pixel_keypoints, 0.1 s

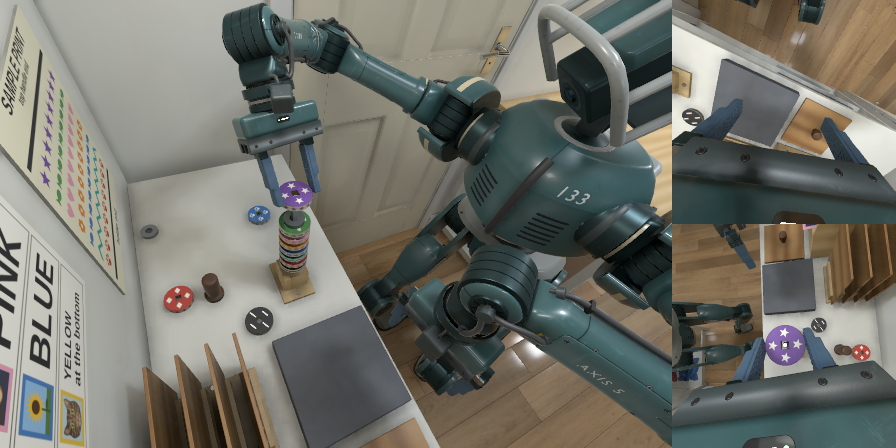R -61 -50 492, 20 89 40, -83 38 -42, 52. L 131 188 478, -13 62 77, 60 67 -43, 110. Base. Camera 637, 13 -62 -77

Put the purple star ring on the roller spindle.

R437350542475455533440476543 L621640500 B500500500
